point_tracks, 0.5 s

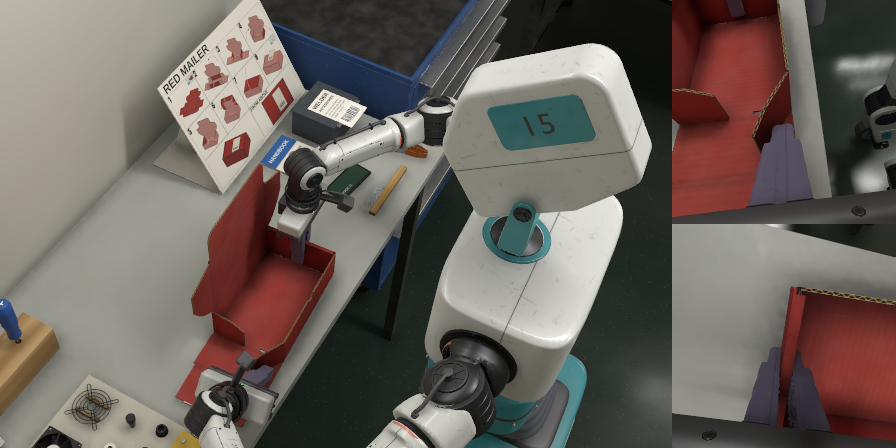R -74 62 1808, -7 62 78, -41 69 -59, 9. L -130 275 1629, 26 -9 96, 91 34 -22, 0. Base. Camera 1477, 6 -63 -78
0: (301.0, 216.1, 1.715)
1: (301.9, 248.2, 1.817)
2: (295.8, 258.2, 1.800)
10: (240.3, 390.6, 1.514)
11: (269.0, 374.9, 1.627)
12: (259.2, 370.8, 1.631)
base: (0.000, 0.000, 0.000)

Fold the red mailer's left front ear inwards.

0: (301.0, 216.2, 1.715)
1: (301.1, 249.9, 1.814)
2: (297.0, 256.9, 1.802)
10: (246.8, 351.7, 1.561)
11: (273.7, 339.1, 1.675)
12: (263.9, 335.2, 1.679)
